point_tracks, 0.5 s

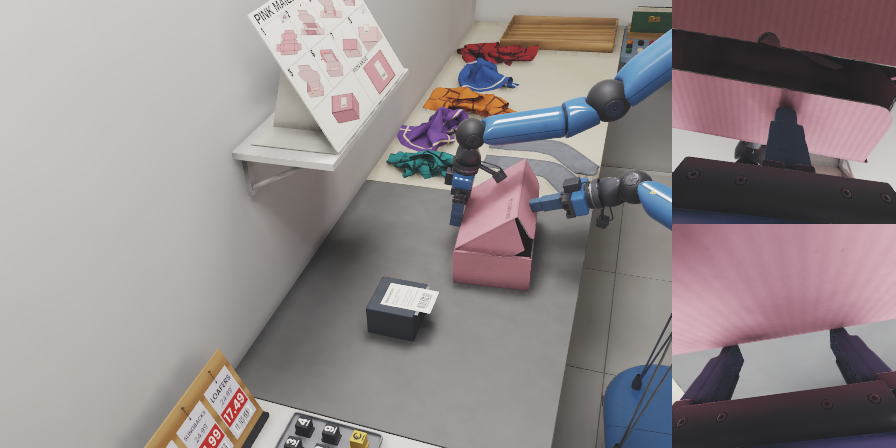R 319 -36 1764, -3 81 59, -29 56 -78, 94. L 478 -45 1624, -82 16 54, -38 55 -74, 0. Base. Camera 1076, -9 -83 -56
0: (464.3, 169.7, 1.694)
1: (461.1, 197.6, 1.809)
2: (454.5, 221.3, 1.720)
10: (586.3, 194.8, 1.559)
11: (534.2, 206.4, 1.616)
12: (535.6, 202.0, 1.631)
base: (0.000, 0.000, 0.000)

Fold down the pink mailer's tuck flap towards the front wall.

0: (464.0, 169.8, 1.694)
1: (460.9, 197.7, 1.809)
2: (454.3, 221.5, 1.720)
10: (585.2, 208.2, 1.577)
11: (532.0, 212.8, 1.628)
12: (533.4, 208.4, 1.643)
